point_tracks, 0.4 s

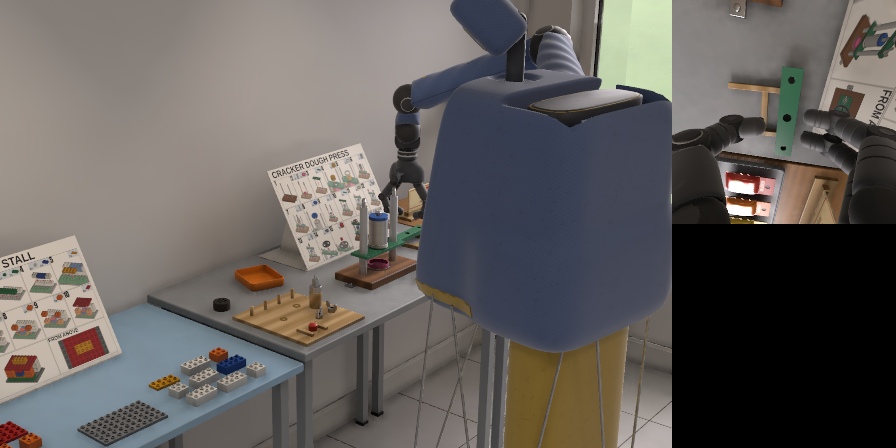R 212 -22 3179, 1 95 30, -83 -16 54, 43, tips 0 -33 159, 15 32 160, -15 32 160. Base. Camera 1815, 0 -95 -32
0: (406.3, 176.7, 3.143)
1: (414.9, 217.2, 3.162)
2: (396.8, 213.9, 3.196)
3: (0.000, -0.033, 0.159)
4: (0.015, 0.032, 0.160)
5: (-0.015, 0.032, 0.160)
base: (0.000, 0.000, 0.000)

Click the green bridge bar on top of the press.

0: (408.6, 181.0, 3.164)
1: (416.9, 221.2, 3.184)
2: (399.2, 217.5, 3.219)
